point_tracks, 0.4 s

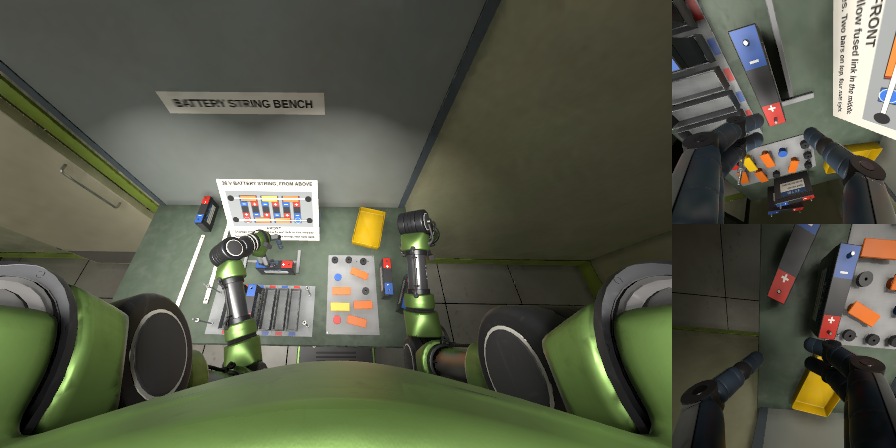R 293 99 844, 0 50 87, -99 15 -9, 44, tips 0 -31 145, 12 30 147, -12 30 147. L -227 114 857, 26 42 87, 34 -88 33, 43, tips 0 31 146, 12 -30 147, -12 -30 147. Base. Head 0 60. Camera 1834, 0 -50 -87
0: (423.7, 234.9, 0.740)
1: (420.8, 248.0, 0.847)
2: (404.6, 250.7, 0.842)
3: (0.000, -0.031, 0.145)
4: (0.012, 0.030, 0.147)
5: (-0.012, 0.030, 0.147)
10: (258.2, 241.8, 0.752)
11: (279.2, 245.2, 0.867)
12: (272.1, 260.6, 0.846)
13: (0.000, 0.031, 0.146)
14: (0.012, -0.030, 0.147)
15: (-0.012, -0.030, 0.147)
base: (0.000, 0.000, 0.000)
head: (-0.001, 1.048)

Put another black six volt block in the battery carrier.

0: (423.6, 234.7, 0.741)
1: (420.7, 247.8, 0.848)
2: (404.5, 250.4, 0.842)
3: (0.000, -0.031, 0.146)
4: (0.012, 0.029, 0.147)
5: (-0.012, 0.029, 0.147)
10: (254.0, 252.5, 0.765)
11: (271.1, 251.1, 0.886)
12: (269.7, 267.3, 0.864)
15: (-0.012, -0.029, 0.147)
head: (-0.002, 1.046)
